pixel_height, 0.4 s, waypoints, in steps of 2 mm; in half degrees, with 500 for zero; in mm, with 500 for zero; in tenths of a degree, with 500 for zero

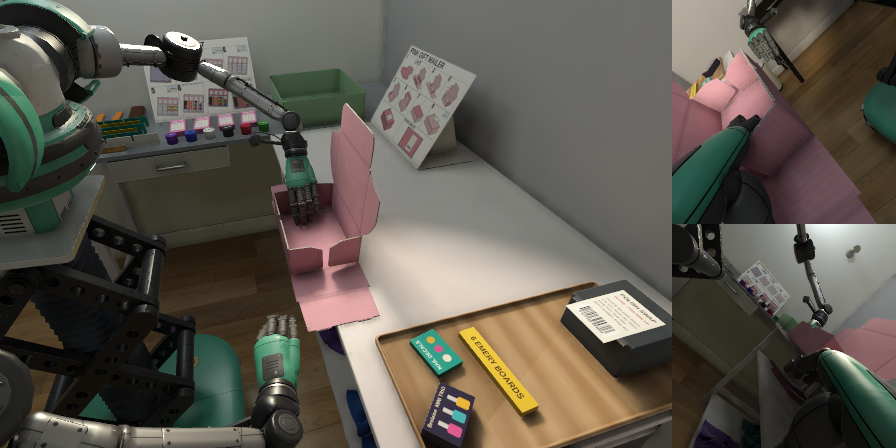R -130 623 444, 2 78 62, -21 -61 77, 96, tips 15 -12 123, 21 106 124, 4 106 125, -12 107 121, -28 104 102. L -120 569 859, 2 100 -2, -16 2 99, 96, tips 15 37 105, 21 -130 107, 4 -131 108, -13 -131 104, -31 -124 84. Base. Camera 1346, -2 59 81, 100 3 0

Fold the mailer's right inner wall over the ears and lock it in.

R305363334504500501500t500500500i500500500m500499500r500500500 L296213380500500504500t498495504i500501499m498508504r500499500l501501501 B500500500
